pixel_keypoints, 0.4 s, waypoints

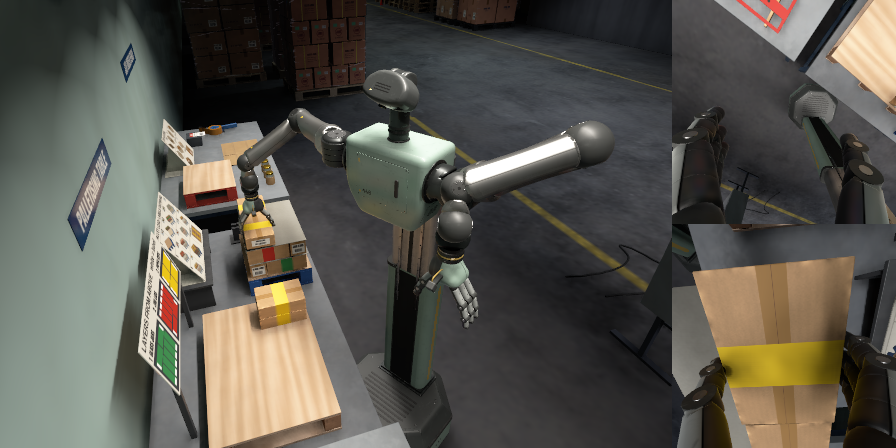R -358 11 1917, 4 84 54, -96 19 -22, 124, tips 0 -75 145, 23 66 147, 0 66 147, -23 66 147. L 267 197 1057, 3 83 55, -73 -35 58, 126, tips 0 76 145, 23 -74 147, 0 -74 147, -23 -74 147. Base. Camera 1364, -3 -84 -55

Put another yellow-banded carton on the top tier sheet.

R416471504435501503406509504t500513504i500491502m500491502r500491502 L611561500 B500500500
